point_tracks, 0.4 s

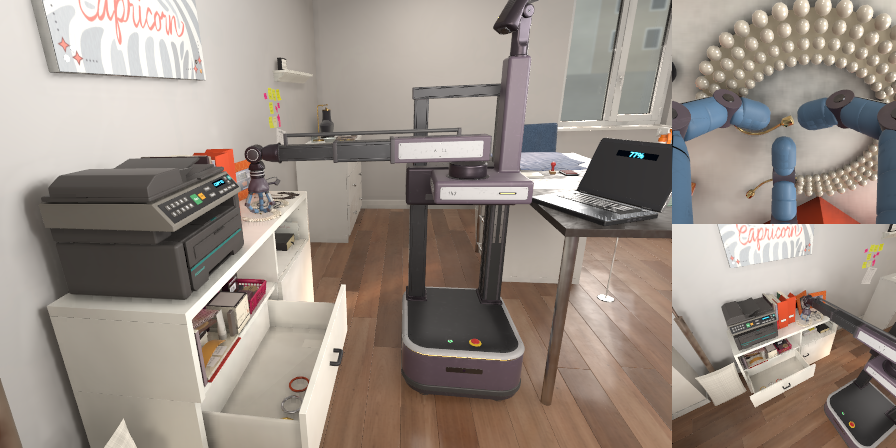R -317 -51 1655, 4 95 31, 12 31 -94, 22, tips 0 -19 133, 16 9 133, -17 9 133. Camera 920, -4 -95 -31
0: (257.4, 183.3, 1.617)
1: (260.6, 209.7, 1.674)
2: (260.0, 212.5, 1.635)
3: (0.000, -0.019, 0.133)
4: (0.016, 0.009, 0.133)
5: (-0.017, 0.009, 0.133)

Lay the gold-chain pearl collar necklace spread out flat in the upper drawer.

0: (257.5, 184.7, 1.619)
1: (260.8, 211.0, 1.677)
2: (260.1, 213.8, 1.636)
3: (0.000, -0.019, 0.132)
4: (0.017, 0.009, 0.132)
5: (-0.017, 0.009, 0.132)
